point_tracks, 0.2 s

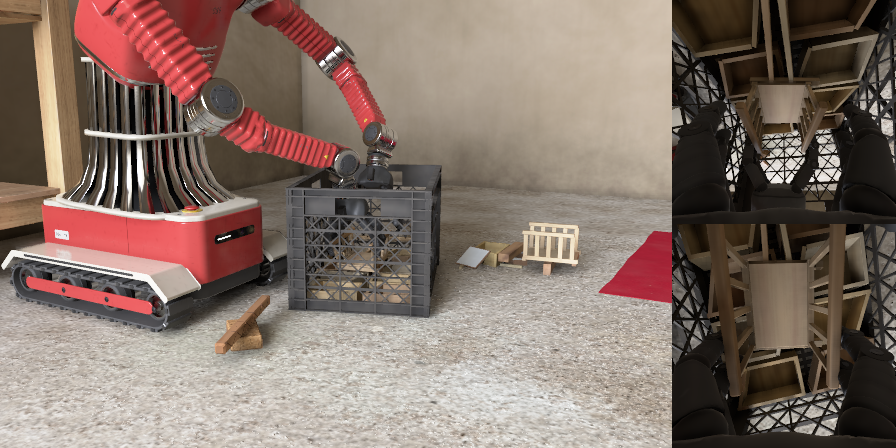R 51 59 1638, 17 88 44, 92 1 -39, 106, tips 19 -63 147, 18 59 147, -18 59 147, -18 -59 147. L 92 -5 1733, -11 97 -21, 93 3 -36, 126, tips 18 74 146, 18 -73 147, -18 -74 147, -18 74 147. Camera 511, -1 -98 -20
0: (347.4, 203.7, 1.585)
1: (332.0, 246.3, 1.662)
2: (379.4, 247.5, 1.613)
3: (0.019, -0.063, 0.147)
4: (0.018, 0.059, 0.147)
5: (-0.018, 0.059, 0.147)
6: (-0.018, -0.059, 0.147)
10: (374.7, 177.4, 1.758)
11: (396.9, 221.9, 1.706)
12: (344.1, 220.2, 1.759)
13: (0.018, 0.074, 0.146)
14: (0.018, -0.073, 0.147)
15: (-0.018, -0.074, 0.147)
16: (-0.018, 0.074, 0.147)

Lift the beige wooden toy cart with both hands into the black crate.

0: (347.5, 204.0, 1.585)
1: (334.6, 246.7, 1.659)
2: (376.4, 247.9, 1.616)
3: (0.019, -0.054, 0.149)
4: (0.018, 0.039, 0.149)
5: (-0.018, 0.041, 0.150)
6: (-0.018, -0.043, 0.149)
10: (375.2, 173.4, 1.760)
11: (397.2, 217.8, 1.708)
12: (344.4, 216.1, 1.761)
13: (0.018, 0.075, 0.146)
14: (0.018, -0.074, 0.147)
16: (-0.018, 0.073, 0.147)
